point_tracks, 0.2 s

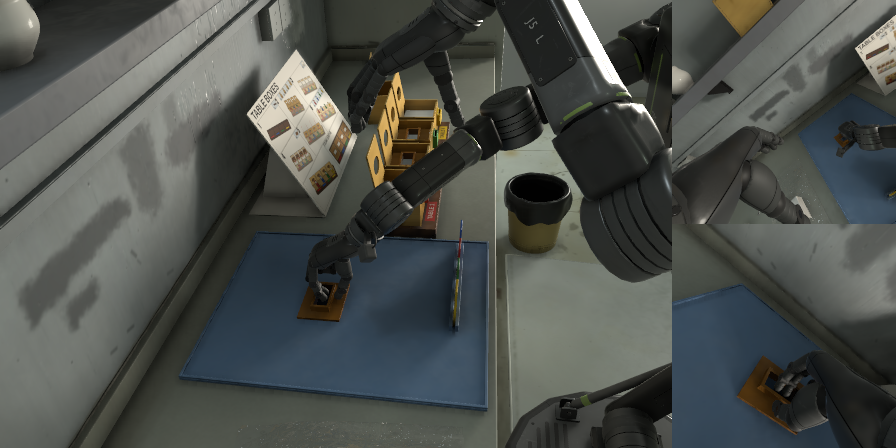R -10 132 1182, 4 82 57, -98 -8 18, 11, tips 15 34 124, 23 60 125, 7 60 126, -10 40 66, -22 39 60. L 90 -132 758, 9 83 56, 97 5 -24, 96, tips 15 12 123, 21 -106 124, 4 -106 125, -13 -107 122, -28 -104 102. Base. Camera 793, -9 -83 -56
0: (327.0, 241.4, 1.114)
1: (337.9, 292.5, 1.179)
2: (321.9, 290.9, 1.185)
3: (0.015, 0.034, 0.124)
4: (0.023, 0.060, 0.125)
5: (0.007, 0.060, 0.126)
6: (-0.010, 0.040, 0.066)
7: (-0.022, 0.039, 0.060)
10: (404.8, 17.5, 0.691)
11: (455.6, 116.5, 0.744)
12: (361.6, 115.5, 0.772)
13: (0.015, 0.012, 0.123)
14: (0.021, -0.106, 0.124)
15: (0.004, -0.106, 0.125)
16: (-0.013, -0.107, 0.122)
17: (-0.028, -0.104, 0.102)
base: (0.000, 0.000, 0.000)

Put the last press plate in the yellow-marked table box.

0: (327.0, 242.1, 1.115)
1: (337.8, 293.1, 1.181)
2: (321.9, 291.5, 1.186)
4: (0.024, 0.059, 0.125)
5: (0.007, 0.060, 0.125)
7: (-0.021, 0.039, 0.060)
10: (404.9, 17.2, 0.692)
11: (455.5, 116.3, 0.744)
12: (361.6, 115.3, 0.772)
base: (0.000, 0.000, -0.001)
